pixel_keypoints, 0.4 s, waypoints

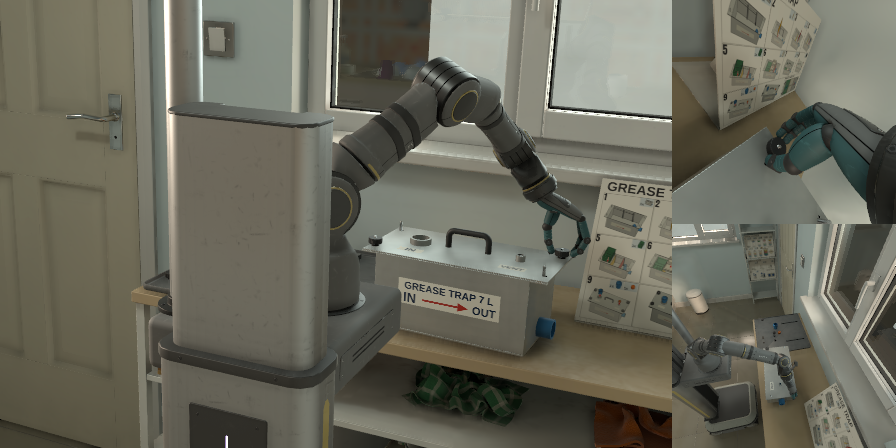R 428 48 1753, -3 96 27, 97 9 -21, 28, tips 13 18 104, 18 59 105, 4 58 105. Base. Camera 692, 3 -96 -28

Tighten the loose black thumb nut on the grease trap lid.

R731445500714540488733534511t500500500i500501500m500502500 B500499500
